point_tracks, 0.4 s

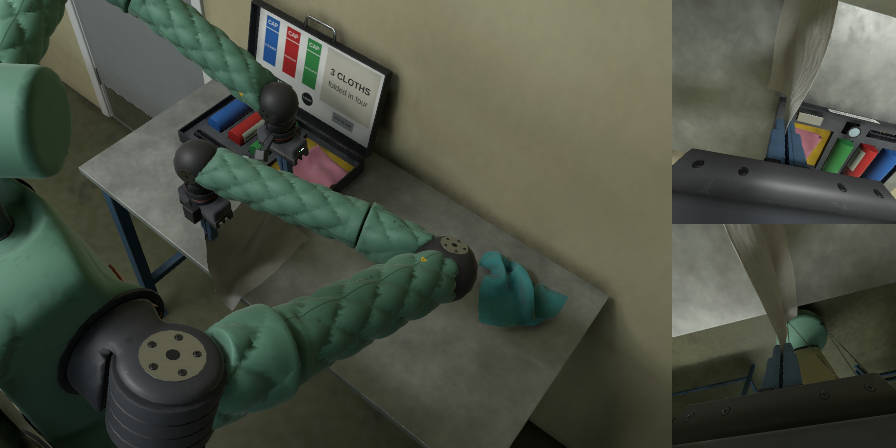R -268 19 1353, -3 65 76, 76 50 -40, 2. L -115 -124 1467, 3 60 80, -77 -50 40, 2. Base. Camera 1317, 3 -61 -79
0: (202.6, 193.5, 1.262)
1: (206.6, 229.4, 1.357)
2: (213.5, 234.5, 1.348)
10: (280.6, 133.0, 1.371)
11: (282.2, 167.5, 1.472)
12: (289.1, 171.9, 1.463)
base: (0.000, 0.000, 0.000)

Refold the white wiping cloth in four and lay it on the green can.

0: (194.4, 195.1, 1.296)
1: (199.1, 230.2, 1.391)
2: (206.2, 235.5, 1.382)
10: (270.9, 136.2, 1.406)
11: (273.1, 169.8, 1.506)
12: (280.4, 174.4, 1.496)
